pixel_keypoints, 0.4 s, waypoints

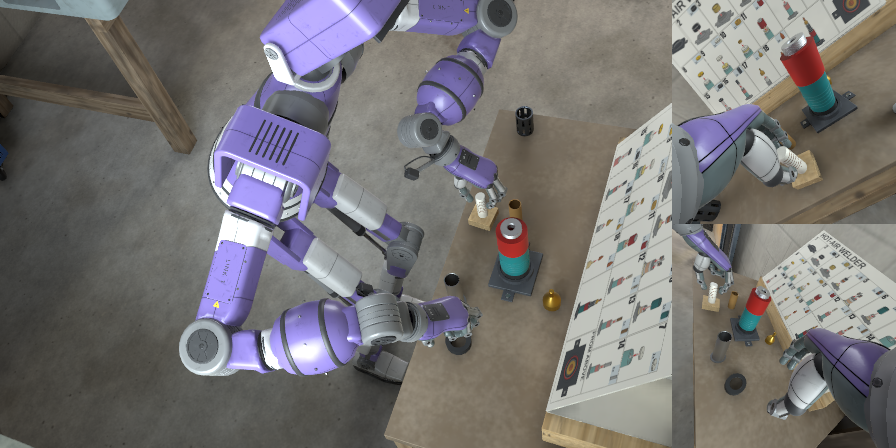R 202 194 1452, 24 52 82, 89 -46 3, 58, tips 15 10 124, 24 84 126, 6 83 125, -10 40 66. L 305 -52 1704, 27 52 81, -90 -17 41, 30, tips 15 -23 124, 23 -67 125, 6 -70 125, -10 -40 66. Base. Camera 1527, -23 -52 -82

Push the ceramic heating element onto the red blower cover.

R602615500t500500500i500500500m500500500r500500499 L635412500634460499651463501t500494500i500506500m500506500r500500500 B500500500
